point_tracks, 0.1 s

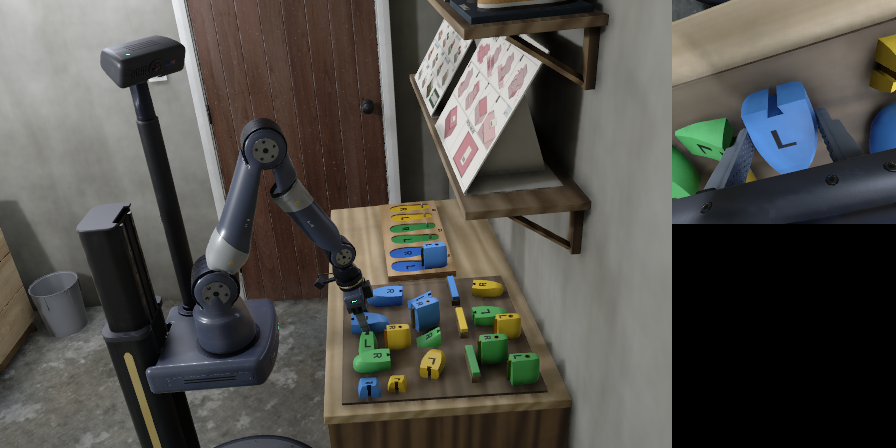R 77 257 1625, 31 85 43, 1 -45 89, 64. Base. Camera 1005, -10 -89 -45
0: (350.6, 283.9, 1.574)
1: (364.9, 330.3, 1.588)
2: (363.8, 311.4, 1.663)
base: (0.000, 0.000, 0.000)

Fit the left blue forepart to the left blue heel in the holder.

0: (350.5, 278.3, 1.569)
1: (364.5, 323.8, 1.587)
2: (364.0, 307.3, 1.652)
